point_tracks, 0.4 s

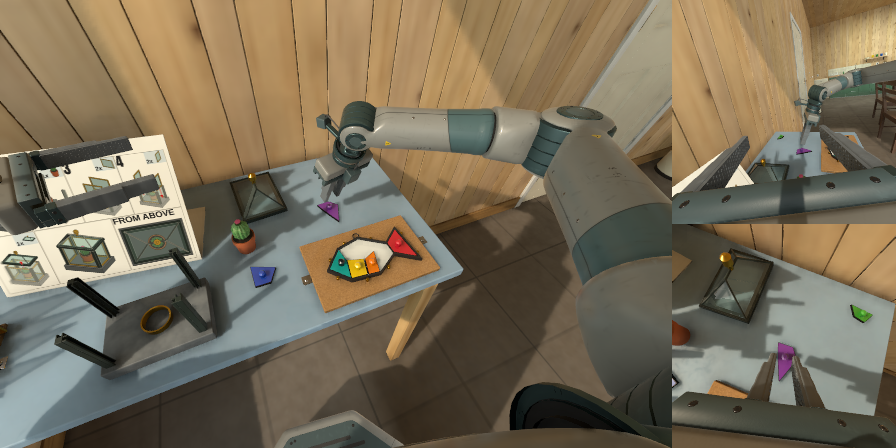R -14 -82 769, -22 40 89, 81 -44 40, 28. L -334 -101 472, 75 -40 54, 66 57 -49, 128. Camera 599, 0 -66 -75
0: (340.3, 167.3, 0.662)
1: (322.3, 196.2, 0.759)
2: (336.8, 189.2, 0.778)
10: (39.2, 185.5, 0.407)
11: (148.4, 184.5, 0.435)
12: (120.5, 142.4, 0.508)

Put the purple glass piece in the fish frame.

0: (337.5, 178.6, 0.697)
1: (321.1, 203.8, 0.797)
2: (335.3, 197.2, 0.814)
10: (39.2, 185.5, 0.407)
11: (148.5, 184.5, 0.435)
12: (120.6, 142.3, 0.507)
